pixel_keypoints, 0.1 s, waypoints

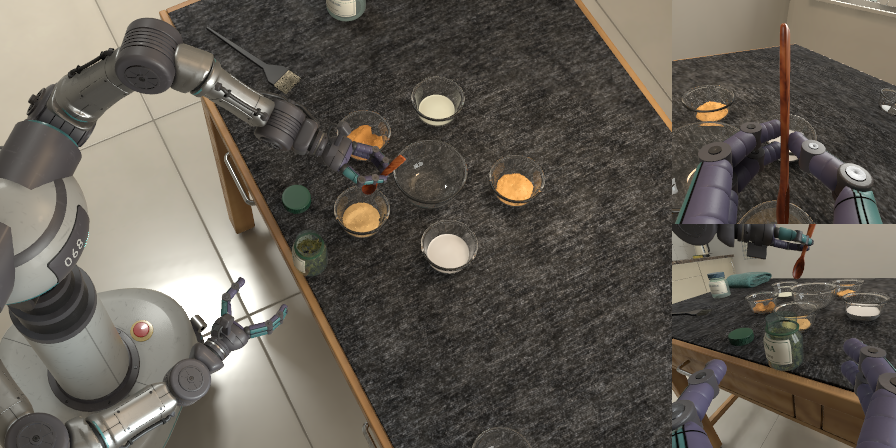R -113 111 1676, 59 -67 45, 81 52 -29, 69, tips 0 -41 96, 8 40 97, -8 39 97. L 70 -75 1696, 90 43 4, -36 80 -48, 1, tips 0 7 96, 8 -6 96, -8 -4 96. Camera 1628, -3 -46 -89

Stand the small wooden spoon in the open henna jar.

R374695500401584500448633500t500500500i500500500m500500500 L453390502519454493524442490t500495498i500503499m500503499
